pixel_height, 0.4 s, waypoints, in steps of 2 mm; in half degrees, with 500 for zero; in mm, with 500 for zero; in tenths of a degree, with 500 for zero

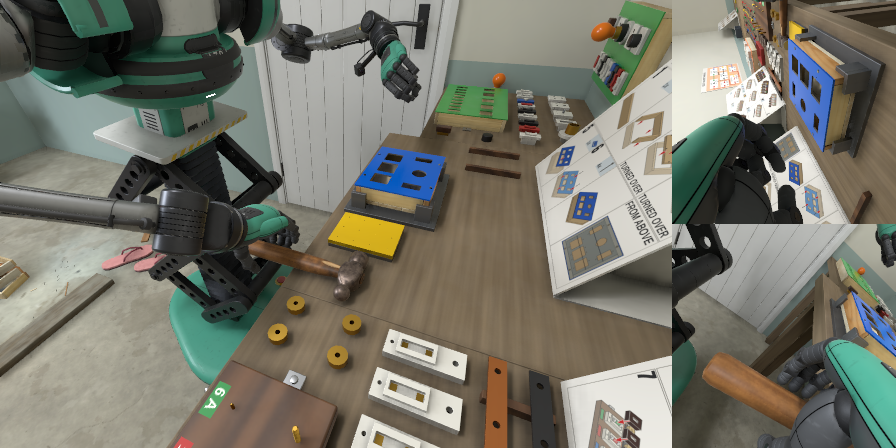R -132 389 413, 7 98 17, 42 -19 89, 52, tips 15 13 124, 21 80 126, 4 80 126, -13 80 122, -28 82 109. L 183 235 755, 73 57 -38, 47 0 88, 5, tips 18 -32 106, 18 -62 108, 7 -43 74, -10 -40 66, -22 -39 59. Base. Camera 1185, -1 62 78, 100 2 0

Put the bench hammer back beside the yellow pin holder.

R261245408486500506501t500500500i500501500m500500500r500500500l500500500 L417097475500500500499t500500500i500500500m500500500r500500500l500500500 B500500500
